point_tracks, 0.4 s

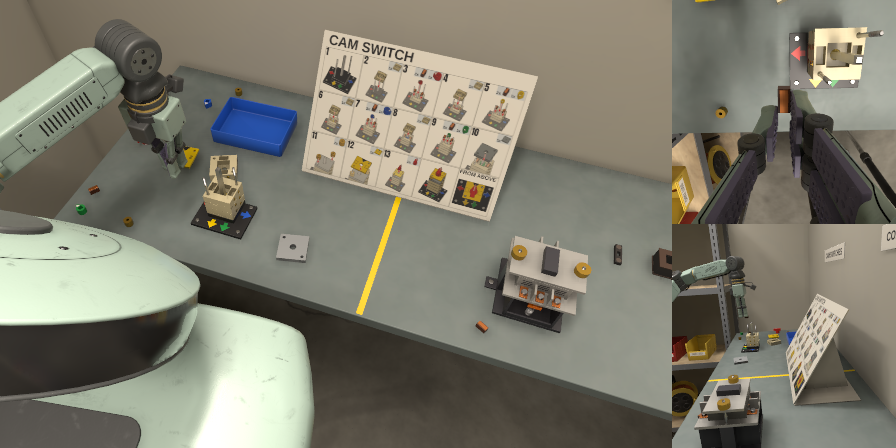R -298 -112 961, -1 55 83, 94 29 -18, 10. Base. Camera 885, 2 -59 -80
0: (152.2, 113.5, 0.861)
1: (163.4, 159.2, 0.964)
2: (177.8, 163.6, 0.958)
base: (0.000, 0.000, 0.000)

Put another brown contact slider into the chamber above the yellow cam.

0: (202.7, 105.3, 0.842)
1: (208.8, 153.5, 0.944)
2: (223.6, 157.2, 0.939)
